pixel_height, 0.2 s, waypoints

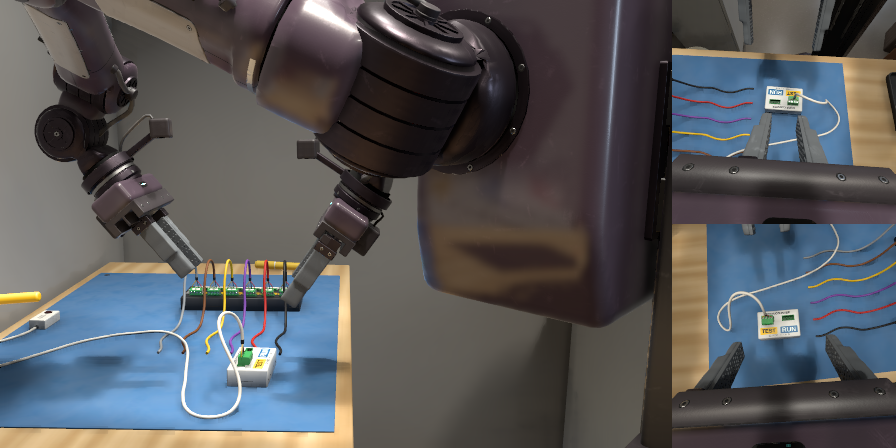R -45 214 771, -57 82 4, 6 0 100, 92. L -184 189 771, 65 76 -4, -6 0 -100, 27. Base. Camera 334, 0 18 98, 100 -1 0

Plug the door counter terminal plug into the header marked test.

done
